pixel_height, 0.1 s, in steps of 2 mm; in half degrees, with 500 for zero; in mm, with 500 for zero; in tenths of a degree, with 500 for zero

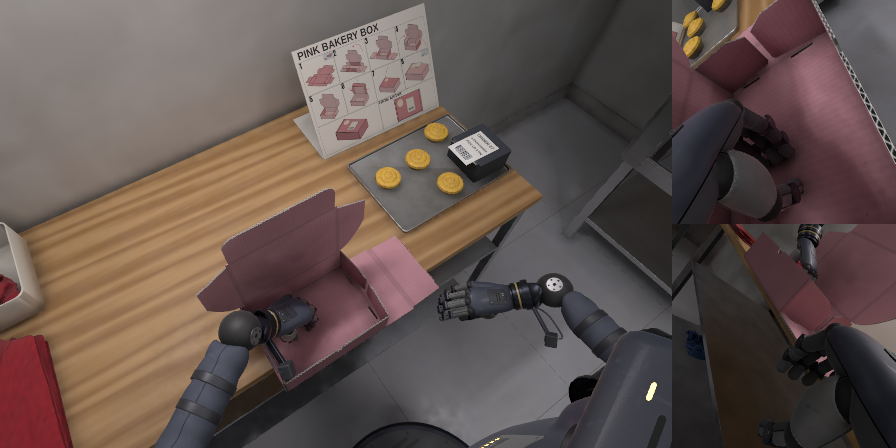R 274 950 348, -52 85 5, -85 -51 -10, 49, tips 15 15 125, 21 78 126, 4 79 126, -13 79 121, -27 82 109. L -82 911 298, 0 100 1, -72 1 -69, 21, tips 16 -31 123, 21 -66 125, 4 -68 125, -12 -69 121, -27 -71 109. Base. Camera 1728, 0 84 54, 100 0 0

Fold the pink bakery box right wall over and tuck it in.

R446320365502501511500t500500500i500500500r500500500l500499500 L298333405499500500506t499505501i500499500m500500500r500500500l500500500
